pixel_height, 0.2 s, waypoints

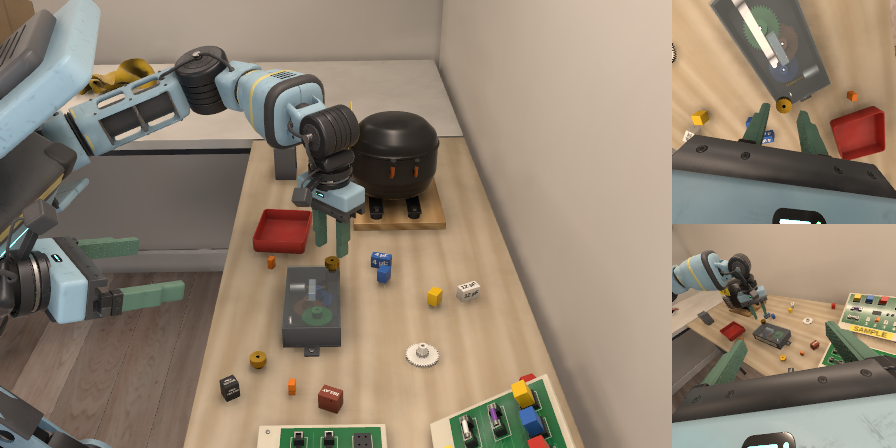R -224 463 654, 76 29 58, 62 -3 -79, 110. L -16 646 977, 0 100 0, -72 0 69, 39. Base. Camera 742, -1 53 85, 100 1 0

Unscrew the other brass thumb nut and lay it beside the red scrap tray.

R148267280 L331247088500533500500 B500500500
